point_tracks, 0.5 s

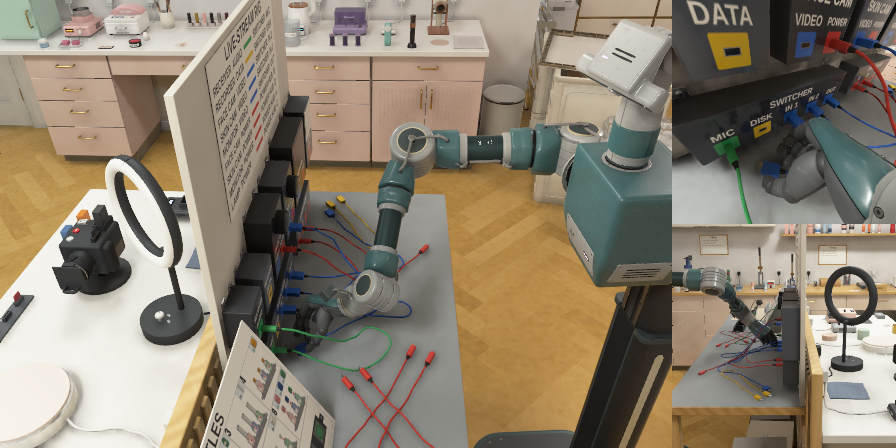R -67 246 1286, -42 86 29, -52 -49 70, 29, tips 24 14 124, 21 67 127, 5 50 120, -10 40 66, -21 39 60. Base. Camera 972, -3 -81 -58
0: (327.2, 290.4, 1.251)
1: (309.7, 342.9, 1.269)
2: (298.9, 328.8, 1.303)
3: (0.024, 0.014, 0.124)
4: (0.021, 0.067, 0.127)
5: (0.005, 0.050, 0.120)
6: (-0.010, 0.040, 0.066)
7: (-0.021, 0.039, 0.060)
base: (0.000, 0.000, 0.000)

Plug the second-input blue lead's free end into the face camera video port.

0: (326.2, 290.4, 1.252)
1: (308.8, 342.1, 1.272)
2: (299.2, 330.5, 1.301)
3: (0.020, 0.017, 0.124)
4: (0.021, 0.060, 0.125)
5: (0.005, 0.047, 0.119)
6: (-0.009, 0.040, 0.065)
7: (-0.022, 0.039, 0.059)
